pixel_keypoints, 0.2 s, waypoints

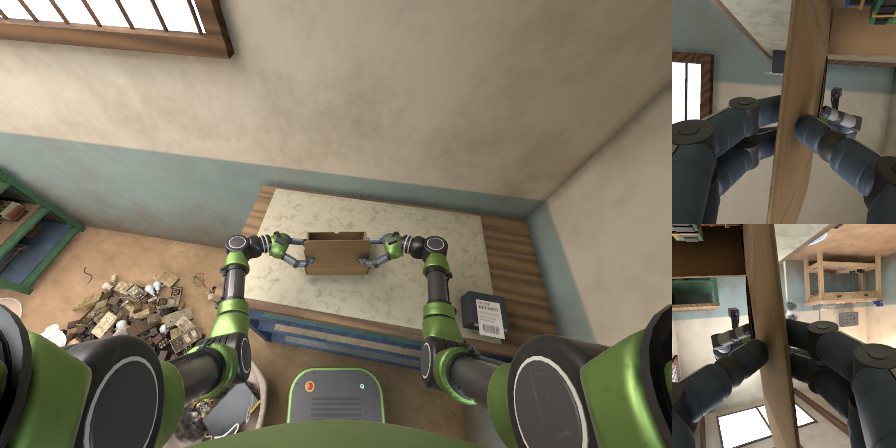R 86 116 880, -91 39 15, 26 81 -53, 5, tips 0 -18 142, 12 5 145, -12 3 145. L -87 118 883, 90 41 14, 29 -80 52, 2, tips 0 15 143, 12 -5 145, -12 -3 144. Base. Head 0 56. Camera 1820, 0 -56 -83

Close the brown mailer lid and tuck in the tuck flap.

R556530504522543506525556500t500497500i500504499m500504499 L442530506475549503474553509t500486494i500516492m500513494 B500500500 E501500
